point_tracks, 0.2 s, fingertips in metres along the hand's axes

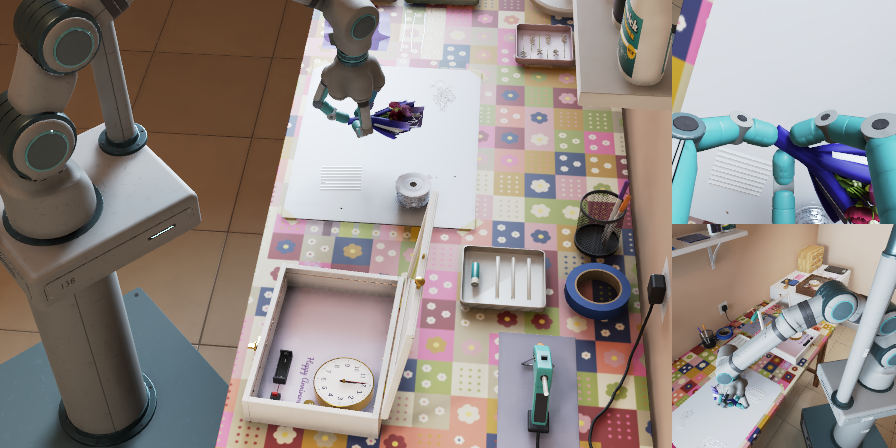R 36 -204 2250, 2 62 79, 99 12 -12, 17, tips 0 -17 161, 15 8 161, -17 9 160. Camera 1520, -3 -70 -71
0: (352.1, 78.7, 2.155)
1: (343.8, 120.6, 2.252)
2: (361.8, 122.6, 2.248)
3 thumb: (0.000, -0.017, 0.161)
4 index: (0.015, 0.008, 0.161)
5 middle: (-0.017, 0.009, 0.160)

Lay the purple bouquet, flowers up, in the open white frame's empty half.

0: (342.1, 70.4, 2.113)
1: (344.7, 111.2, 2.213)
2: (355.7, 111.5, 2.208)
3 thumb: (0.000, -0.015, 0.159)
4 index: (0.011, 0.006, 0.157)
5 middle: (-0.013, 0.008, 0.159)
